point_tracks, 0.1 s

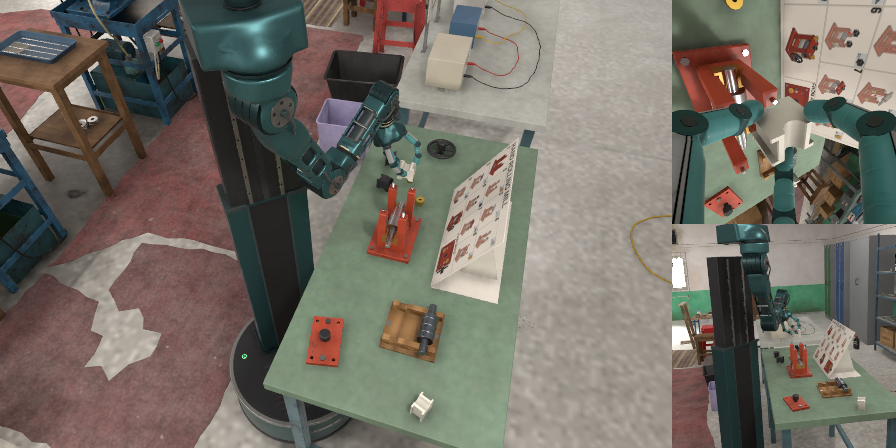R 204 -170 1466, 50 75 44, 50 16 -85, 43, tips 0 -29 152, 25 14 152, -27 16 152. Base. Camera 1233, -2 -66 -75
0: (386.3, 130.5, 1.413)
1: (398.5, 163.9, 1.492)
2: (411.8, 165.3, 1.439)
3: (0.000, -0.029, 0.152)
4: (0.025, 0.014, 0.152)
5: (-0.027, 0.016, 0.152)
base: (0.000, 0.000, 0.000)

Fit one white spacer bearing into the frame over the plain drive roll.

0: (384.4, 135.9, 1.422)
1: (398.2, 169.1, 1.494)
2: (408.0, 170.4, 1.453)
3: (0.000, -0.026, 0.151)
4: (0.021, 0.012, 0.150)
5: (-0.019, 0.011, 0.150)
base: (0.000, 0.000, 0.001)
